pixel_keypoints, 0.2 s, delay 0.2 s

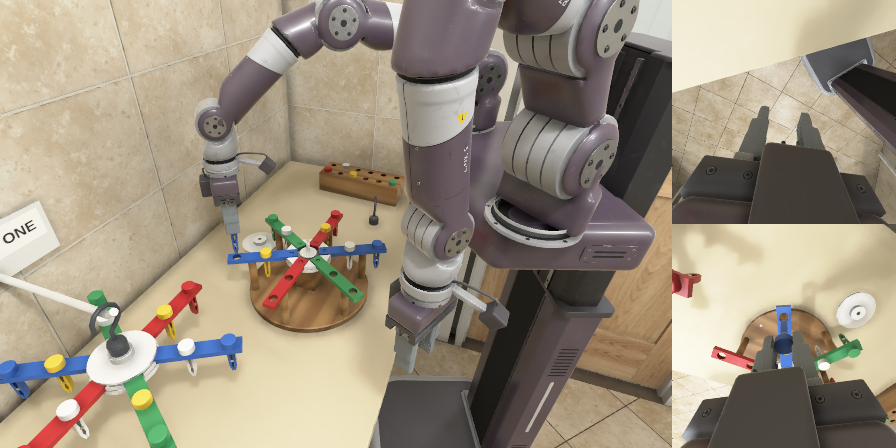R -218 -1 827, 0 83 56, -26 -54 80, 23. L 115 187 579, 0 82 57, 72 -39 57, 38. Base. Camera 1465, 1 -83 -56

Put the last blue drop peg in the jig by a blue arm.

R388430510397509521397502498 L588600500588671500565705500 B500500500
